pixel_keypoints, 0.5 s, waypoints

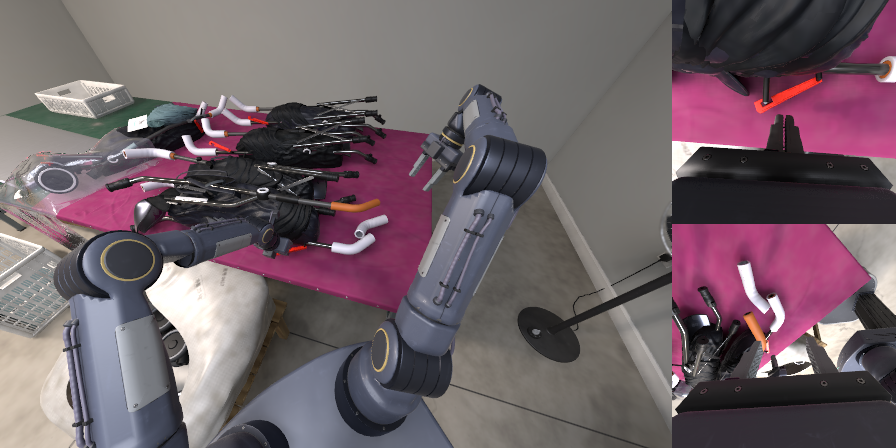R 254 -133 673, -39 68 61, 40 73 -56, 60. L -196 101 820, 9 38 92, 96 20 -18, 2. Camera 1506, 0 -67 -74

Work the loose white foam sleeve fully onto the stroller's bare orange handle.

R611379500 L463518450487525453467523471
